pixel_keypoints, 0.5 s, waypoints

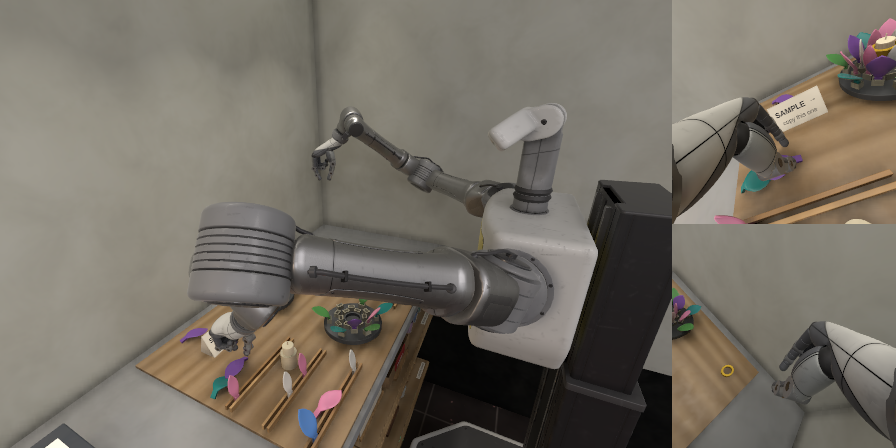R -45 -181 1260, 5 92 38, -98 -4 21, 10, tips 16 32 134, 17 68 135, 7 48 80, -11 44 71. L -236 306 815, 6 84 54, 92 16 -35, 9, tips 15 -32 134, 17 -69 136, 7 -47 80, -11 -43 71. Base. Camera 641, -3 -92 -38

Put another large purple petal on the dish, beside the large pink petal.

R485380500492428499482428501t500499500i499500500m500500500r500500500 L395650513409700515402696512t500500500i500500500m500500500r500500500 B500500500
